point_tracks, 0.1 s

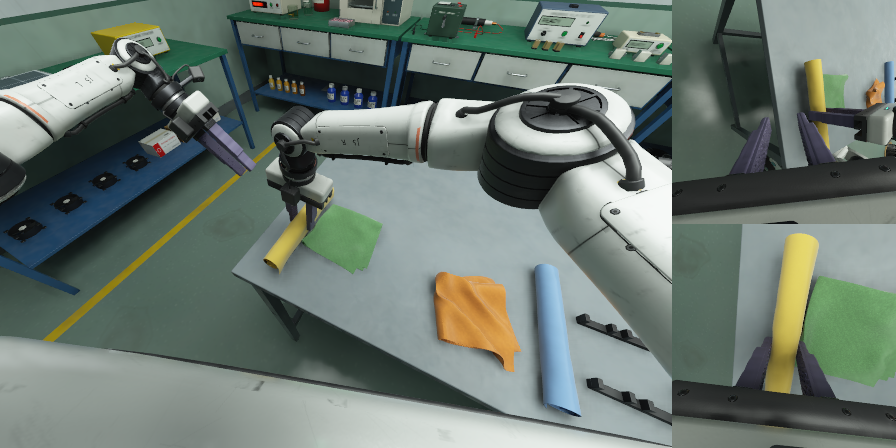R -86 -8 573, -9 53 84, 89 42 -17, 38. L -230 -142 563, 57 60 56, 74 -8 -67, 42. Base. Head 8 52. Camera 1294, 0 -62 -79
0: (299.2, 188.8, 0.472)
1: (291.5, 215.1, 0.578)
2: (311.1, 224.4, 0.568)
10: (200.0, 126.3, 0.495)
11: (249.4, 163.3, 0.542)
12: (237.9, 169.3, 0.584)
base: (0.000, 0.000, 0.000)
head: (0.141, 0.907)

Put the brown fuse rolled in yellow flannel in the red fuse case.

0: (301.4, 182.2, 0.454)
1: (294.7, 211.4, 0.559)
2: (311.5, 219.3, 0.551)
10: (200.0, 126.2, 0.495)
11: (249.4, 163.3, 0.542)
12: (237.9, 169.3, 0.583)
